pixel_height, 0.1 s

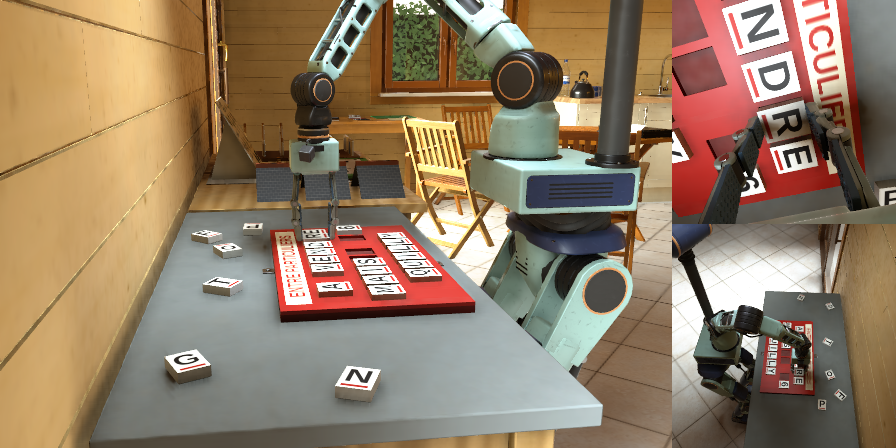R -44 323 1313, 1 100 0, -99 1 -13, 53. Base. Camera 359, 0 23 97, 100 0 0

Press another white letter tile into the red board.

R314232027500500500491 B500500500
